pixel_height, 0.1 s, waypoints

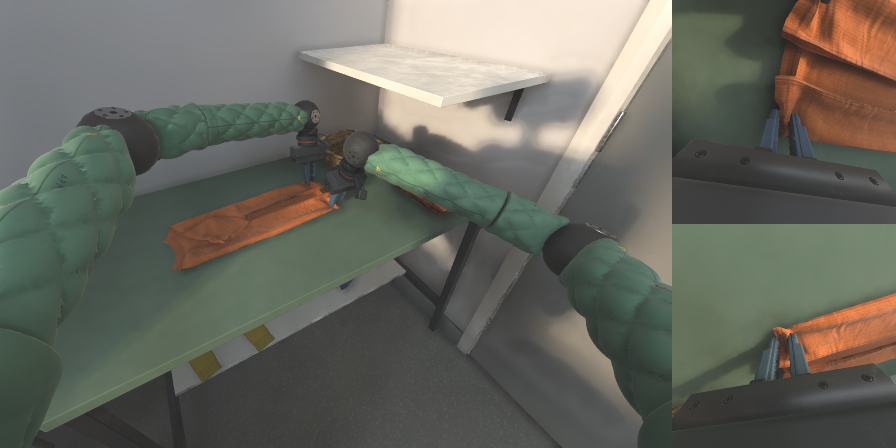R -2 490 703, -31 92 24, -81 -12 -58, 14. L -88 491 823, 2 97 -23, -81 -11 -58, 15. Base. Head 3 39. Camera 509, 0 64 77, 100 0 0

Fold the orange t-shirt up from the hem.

R334202015497500503497 L308182014497500504497 B500500500
